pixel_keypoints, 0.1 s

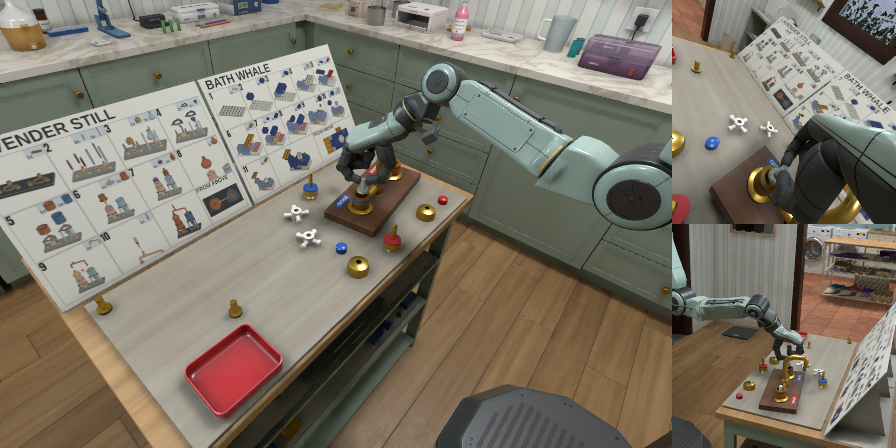R 56 -91 820, -8 75 66, -98 -19 11, 0, tips 22 40 128, 25 66 130, 8 53 77, -13 50 69. Base. Camera 561, 4 -76 -65

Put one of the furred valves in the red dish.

R531362494527437495521435494t501507497i501493496m500500500r500501499 B500500500
